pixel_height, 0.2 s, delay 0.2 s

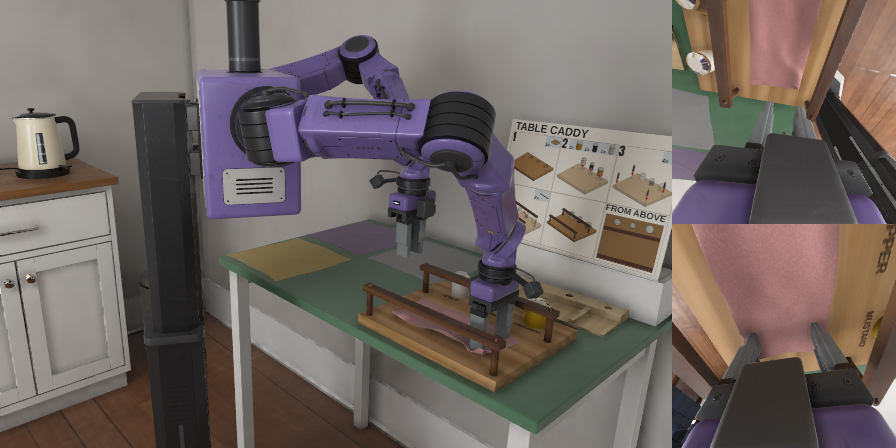R 305 531 995, 0 100 0, 75 0 67, 74. L 160 400 1131, 0 100 0, -75 0 -67, 30. Base. Camera 567, 0 29 96, 100 -1 0

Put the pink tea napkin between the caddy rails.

R490329052500500500497 L409248167 B500500500
